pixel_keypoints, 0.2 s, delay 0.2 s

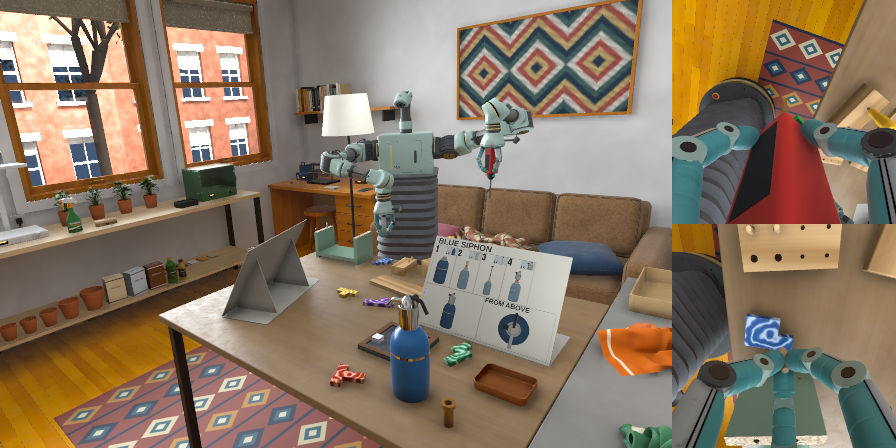R 216 41 1926, 7 96 26, -93 15 -33, 3, tips 0 -9 147, 9 5 147, -9 5 146. L 646 -228 1802, 7 96 26, 10 25 -96, 38, tips 0 24 144, 18 -21 144, -30 -3 144. Base. Camera 705, -7 -96 -26

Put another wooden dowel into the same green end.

R527452523529491522526491524t500507496i491495494m509495495 L655373500656417504652415496t500464474i459530459m551516459 B500500500
